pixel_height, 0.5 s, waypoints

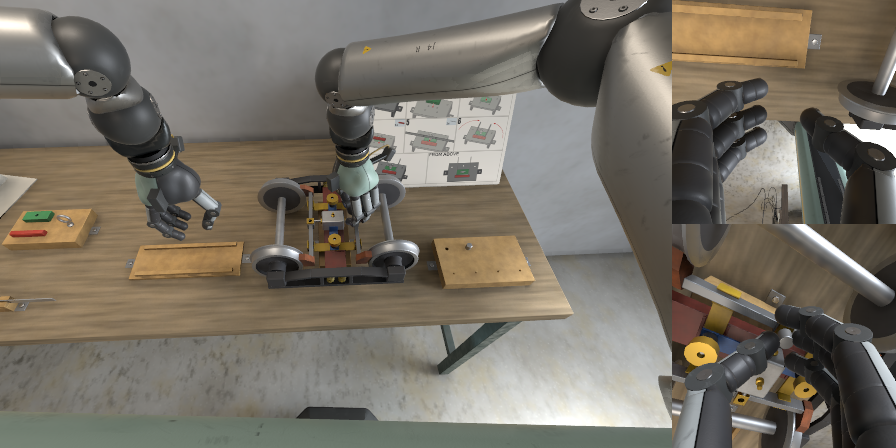R 42 546 424, 8 99 -8, 60 -11 -79, 9, tips 0 -13 144, 23 3 145, 0 14 147, -23 6 146. L -261 478 346, 1 100 -1, 100 -1 3, 27, tips 0 23 145, 23 -22 147, 0 -22 146, -23 -21 146. Base. Head 1 54. Camera 672, 0 81 58, 100 0 0

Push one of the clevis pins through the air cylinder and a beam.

R354212122500500500491t500503499i500500500m500492497r500500499 L193222194500500500501t500500500i500500500m500500500r500500500 B500500500 E500500
